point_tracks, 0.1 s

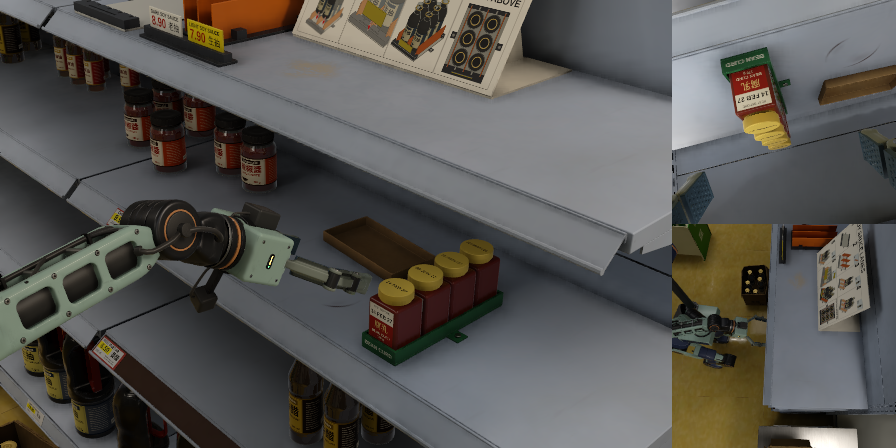R -12 52 1174, 63 16 76, -68 -34 65, 126. Camera 755, 1 -89 -46
0: (262.6, 249.8, 1.084)
1: (365.2, 283.8, 1.127)
2: (289.8, 243.1, 1.222)

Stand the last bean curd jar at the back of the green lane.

0: (252.5, 250.2, 1.073)
1: (358.7, 287.0, 1.115)
2: (276.1, 242.8, 1.215)
